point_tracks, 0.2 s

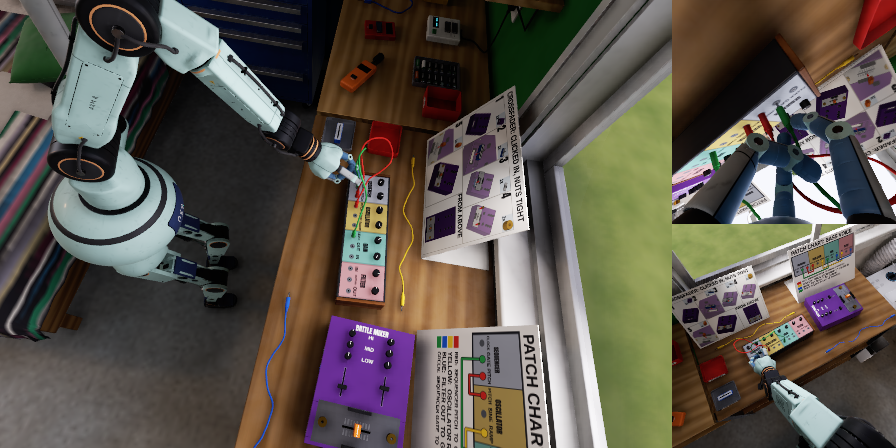R 49 -120 921, 70 38 61, 70 -53 -47, 25, tips 0 28 100, 14 9 146, -14 8 146. Base. Camera 1759, 6 -42 -90
0: (321.4, 157.1, 0.848)
1: (347.2, 184.0, 0.931)
2: (359.2, 174.2, 0.910)
3: (0.000, 0.028, 0.100)
4: (0.014, 0.009, 0.146)
5: (-0.014, 0.008, 0.146)
base: (0.000, 0.000, 0.000)

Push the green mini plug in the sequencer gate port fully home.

0: (319.3, 158.3, 0.855)
1: (347.3, 183.7, 0.935)
2: (359.0, 174.5, 0.909)
3: (0.000, 0.028, 0.103)
4: (0.014, 0.010, 0.146)
5: (-0.015, 0.008, 0.146)
